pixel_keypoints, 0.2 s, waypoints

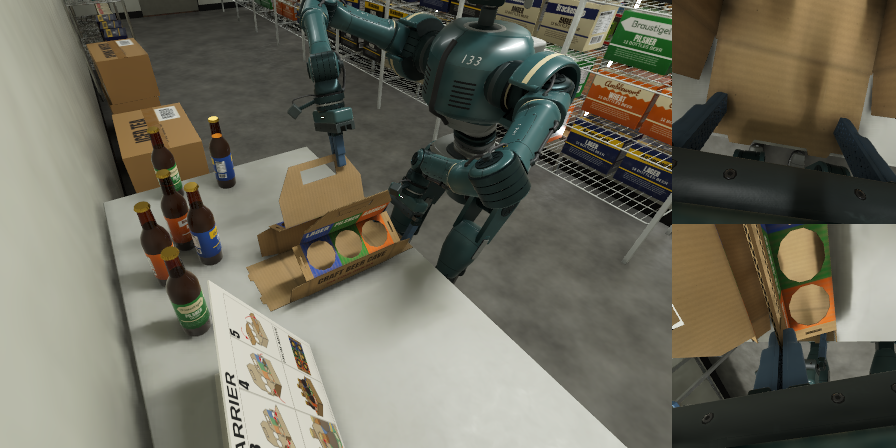R 10 -150 896, 18 91 37, -48 -25 84, 1. L 148 17 1040, -39 82 42, -50 -57 65, 108. Base. Camera 1507, 1 -76 -65

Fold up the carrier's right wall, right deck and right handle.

R497352509509427504507427497 L571456504538490507567533502 B500500500
